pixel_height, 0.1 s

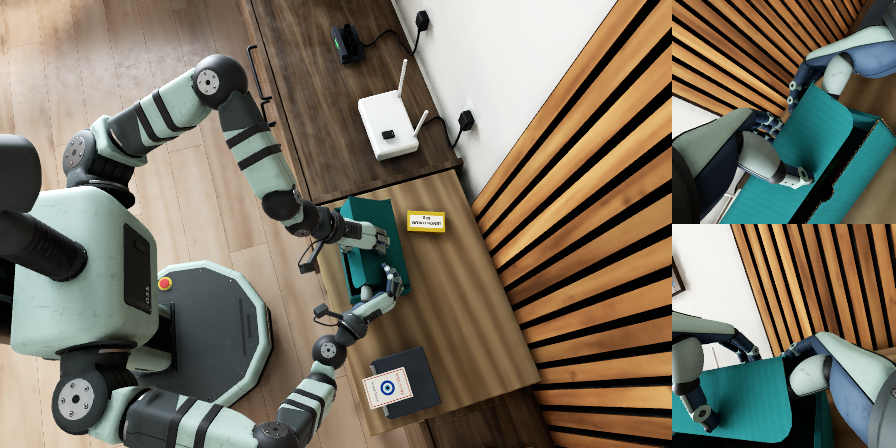R 97 1013 255, 10 24 97, 95 -31 -3, 11, tips 12 28 104, 17 49 104, 3 54 105, -11 64 103. L 65 1016 298, 18 98 0, -98 18 4, 62, tips 13 -1 105, 18 -76 105, 3 -75 105, -10 -71 103. Base. Camera 1135, 0 94 33, 100 0 0

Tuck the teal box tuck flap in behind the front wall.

R378269118502501493489t503505499i500500499m500498499r500496499 L365250109500500499485t500493500i500503501m500500500r500500500 B500500500
